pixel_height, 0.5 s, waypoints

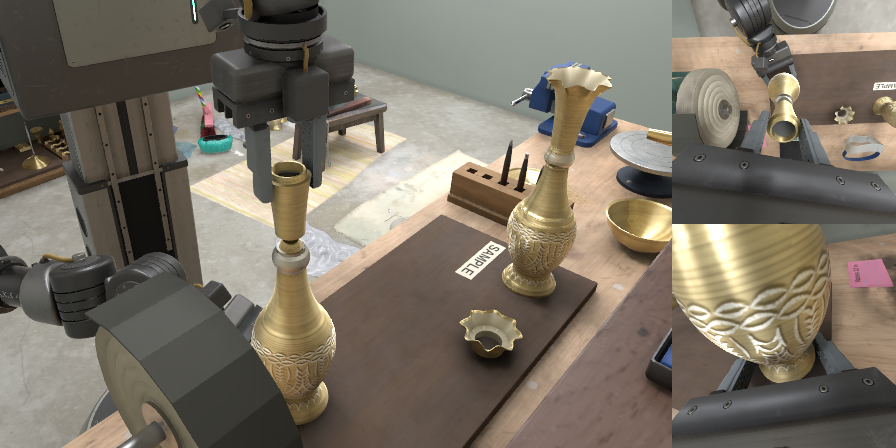R -40 561 484, 83 45 -32, -36 0 -93, 76. L -39 279 485, 0 100 0, 84 0 55, 41. Camera 596, 1 56 83, 100 -2 0

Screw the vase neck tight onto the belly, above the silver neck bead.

R293388034500500500490 L288185311500500500492
